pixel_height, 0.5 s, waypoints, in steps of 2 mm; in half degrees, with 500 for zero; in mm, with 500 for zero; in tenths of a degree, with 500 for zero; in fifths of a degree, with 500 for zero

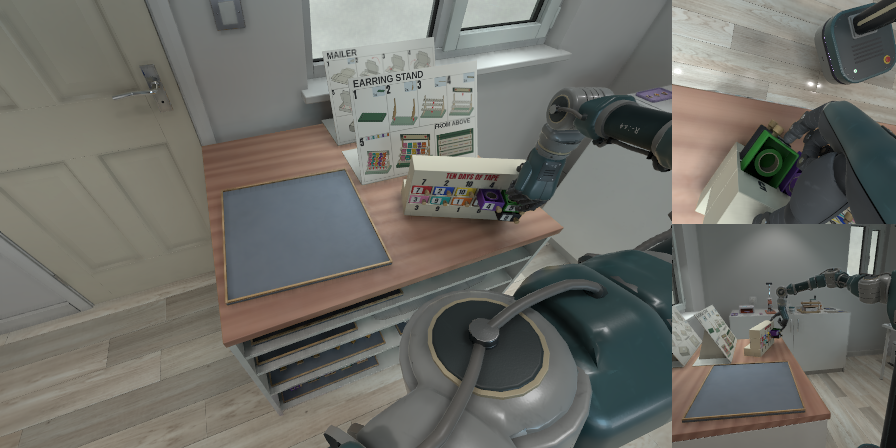R 435 465 530, 5 78 62, -8 62 -78, 55, tips 14 -3 124, 15 90 126, 6 44 74, -10 40 66, -21 39 60. Base. Head -50 48. Camera 1422, 0 74 67, 100 0 0

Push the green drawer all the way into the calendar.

R518190475511500499485t503515501i500500500m500500500r500500500l500500500 B500500500
